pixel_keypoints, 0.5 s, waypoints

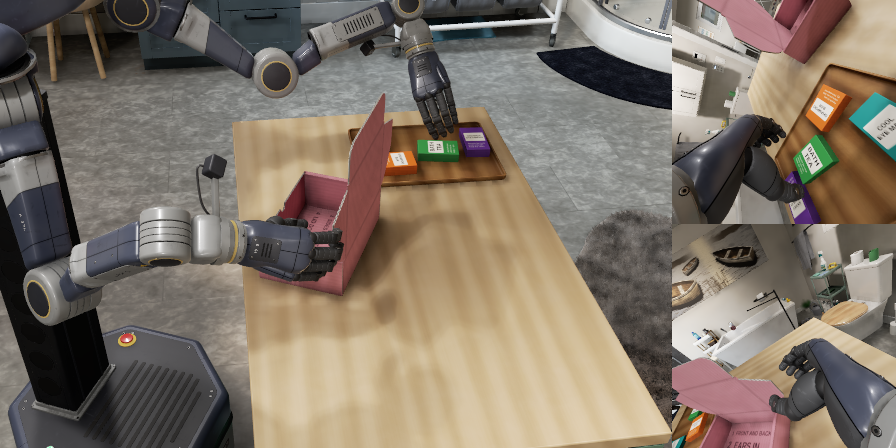R -27 10 1175, 45 -14 88, 87 31 -39, 39, tips 15 20 124, 21 74 126, 4 74 125, -13 75 122, -28 77 109. L 207 -212 1657, 40 74 54, 5 -61 79, 77, tips 15 -1 125, 21 -93 125, 4 -93 126, -13 -93 122, -27 -93 108. Base. Camera 1783, 1 -79 -61

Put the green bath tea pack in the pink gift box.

R439528500464500499497517501t500500500i500500500r500500500l499500500 L575316524593368521596403525t500500500i500500500m500500500r500499500l500498499 B500500500
